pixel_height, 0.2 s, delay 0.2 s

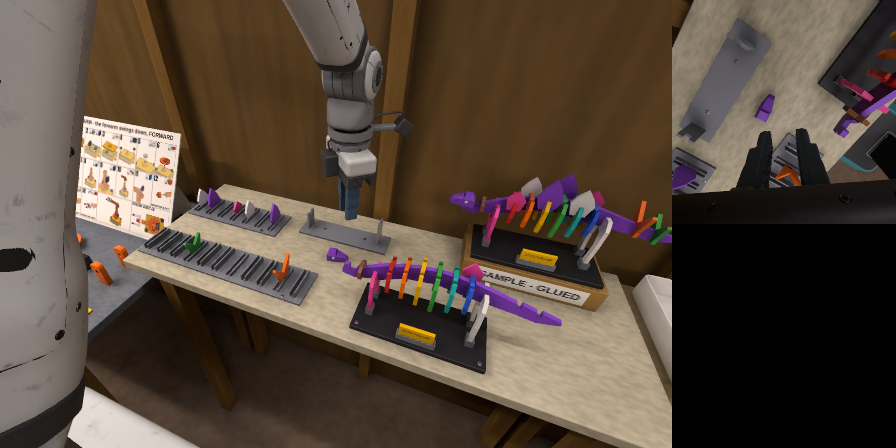R 23 325 471, 0 100 -1, 31 -1 -95, 22. Base. Camera 471, 0 61 79, 100 -1 0

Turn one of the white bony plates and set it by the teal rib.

R307199127501466501500 B500500500
